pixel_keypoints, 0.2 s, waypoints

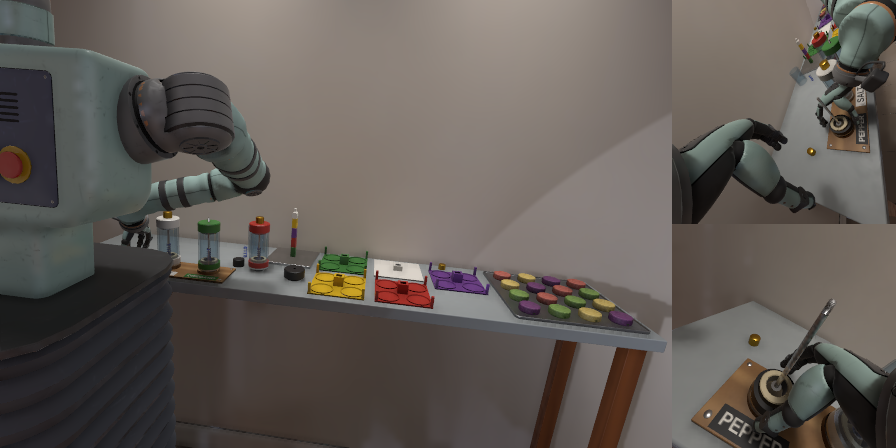R -548 74 1009, -42 86 29, 16 -24 96, 68, tips 12 -1 104, 20 80 105, 6 80 105. L -680 -94 973, -8 97 24, -72 11 -68, 68, tips 13 1 104, 20 -80 106, 5 -80 105. Base. Camera 1244, 8 -97 -24

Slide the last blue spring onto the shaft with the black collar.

R309469495284535490308520499t500500500i500499500m500499500 L247379510236449519266447501t500487500i500511500m500512500 B500500500
